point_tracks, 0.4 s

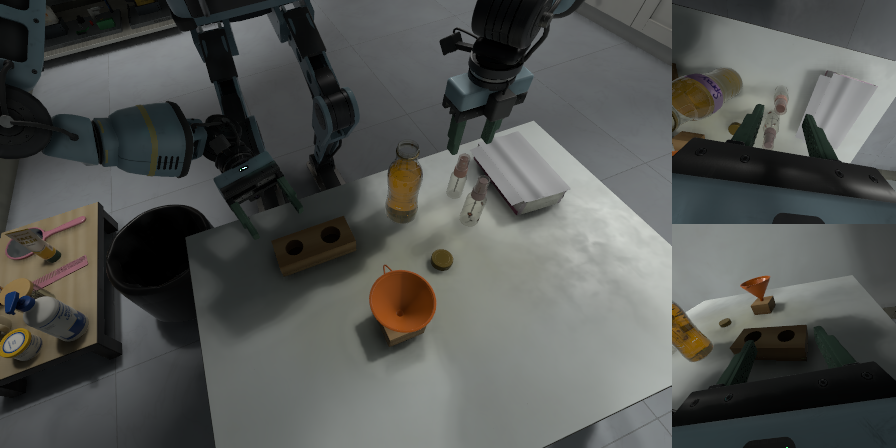R -106 -10 629, 58 75 -32, -82 51 -27, 80. L 227 -141 601, 8 56 83, 94 -31 12, 54. Base. Camera 565, -8 -57 -82
0: (241.7, 169.8, 0.667)
1: (298.9, 203.7, 0.643)
2: (250.1, 232.2, 0.615)
10: (489.8, 75.5, 0.502)
11: (489.2, 133.2, 0.606)
12: (449.9, 145.7, 0.596)
base: (0.000, 0.000, 0.000)

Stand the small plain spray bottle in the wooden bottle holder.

10: (483.3, 94.5, 0.523)
11: (483.7, 146.9, 0.628)
12: (445.7, 159.3, 0.618)
